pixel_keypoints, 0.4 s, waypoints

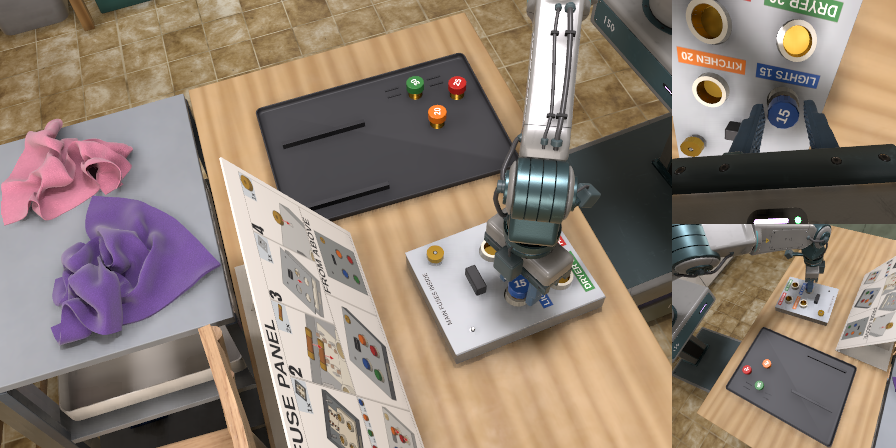R 257 84 1033, 11 55 83, 59 63 -50, 40. Camera 999, -11 -55 -83

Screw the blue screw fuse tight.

R691520500662576496703601505
